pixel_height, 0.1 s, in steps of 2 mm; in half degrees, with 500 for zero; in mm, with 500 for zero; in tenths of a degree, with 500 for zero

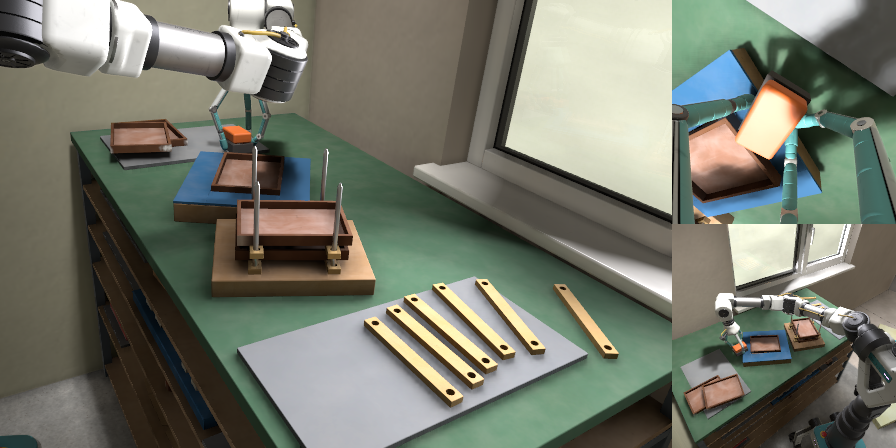R -178 432 1255, 2 99 -17, 84 8 53, 35, tips 0 -43 199, 4 13 194, -5 13 194. Base. Camera 1290, 4 44 90, 100 -8 0

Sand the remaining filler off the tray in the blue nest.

R239145430500500500485t500535492i491479493m510474491 B500500500
